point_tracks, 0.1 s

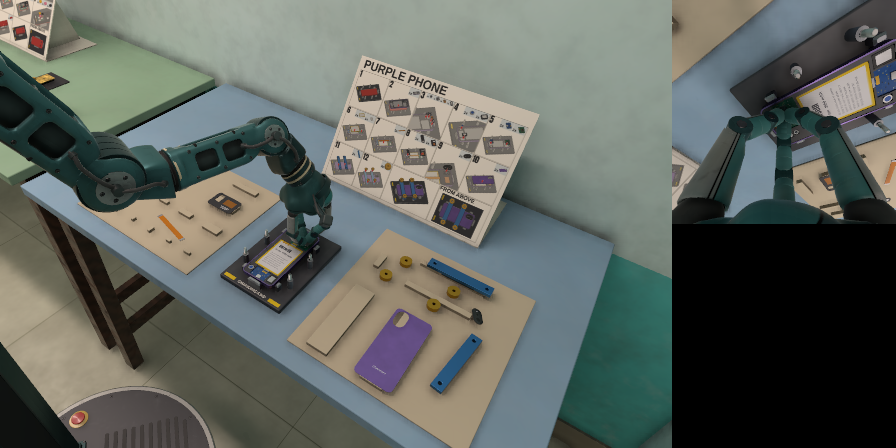R -63 24 962, -5 73 69, -100 -9 2, 0, tips 0 -8 153, 8 4 153, -7 4 153. Base. Camera 719, 6 -73 -68
0: (304.9, 189.5, 0.879)
1: (309.2, 235.3, 0.961)
2: (299.4, 234.4, 0.962)
3: (0.000, -0.008, 0.153)
4: (0.008, 0.004, 0.153)
5: (-0.007, 0.004, 0.153)
base: (0.000, 0.000, 0.000)

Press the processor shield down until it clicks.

0: (305.1, 194.0, 0.887)
1: (309.0, 239.1, 0.969)
2: (299.4, 238.2, 0.969)
3: (0.000, -0.001, 0.150)
4: (0.000, 0.000, 0.149)
5: (0.002, -0.001, 0.149)
